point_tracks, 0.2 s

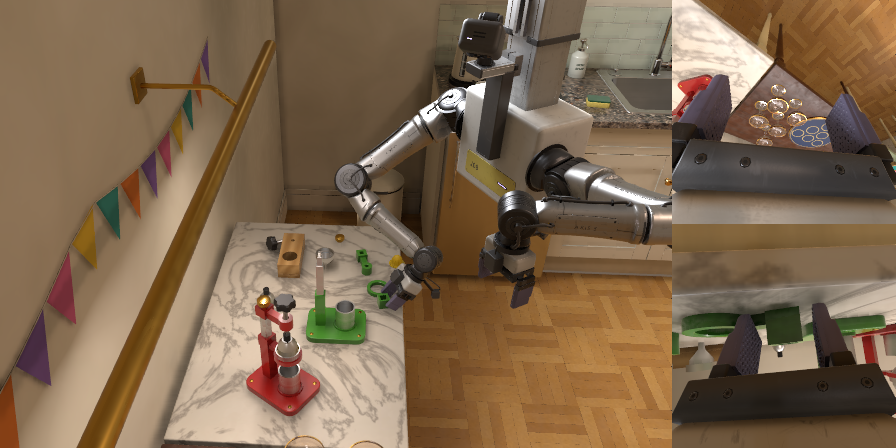R 164 224 1862, -61 71 37, 18 57 -80, 52. L 342 125 1266, 0 82 57, 44 51 -74, 94. Base. Camera 2057, 0 -82 -57
0: (415.4, 270.4, 1.818)
1: (386.4, 289.6, 1.891)
2: (392.3, 305.4, 1.833)
10: (511.6, 236.9, 1.197)
11: (520.4, 301.0, 1.224)
12: (484.8, 268.3, 1.308)
base: (0.000, 0.000, 0.000)

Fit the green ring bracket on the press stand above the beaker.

0: (415.4, 270.4, 1.818)
1: (388.0, 293.9, 1.875)
2: (390.6, 300.9, 1.849)
10: (511.5, 236.9, 1.198)
11: (520.4, 301.1, 1.225)
12: (484.7, 268.3, 1.308)
